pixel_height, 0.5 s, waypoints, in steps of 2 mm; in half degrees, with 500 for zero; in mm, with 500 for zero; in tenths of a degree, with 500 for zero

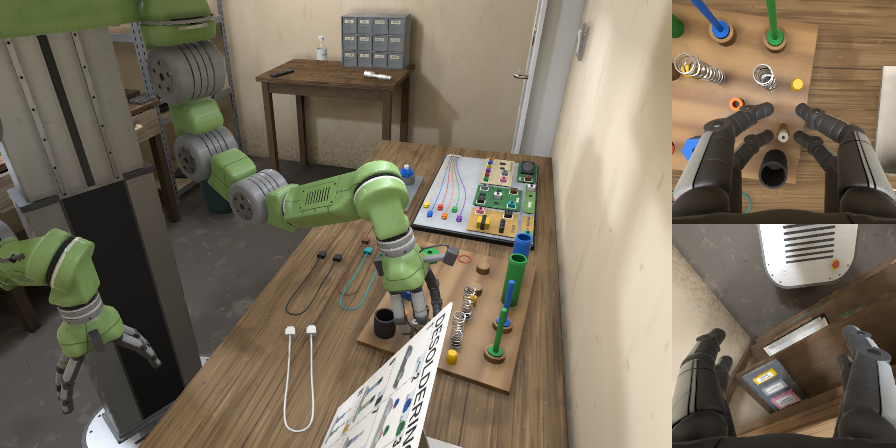R -415 633 555, 0 100 0, 78 0 63, 126, tips 18 -74 147, 18 74 147, -18 74 147, -18 -74 147. L 137 555 596, 32 94 -12, -35 0 -94, 23, tips 18 20 147, 18 -19 147, -18 -20 147, -18 20 147. Base. Camera 1427, -1 51 86, 100 3 0

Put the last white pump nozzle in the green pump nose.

R109376397 L423319436500500500489t500494500i500505500m500507500r500495500 B500500500
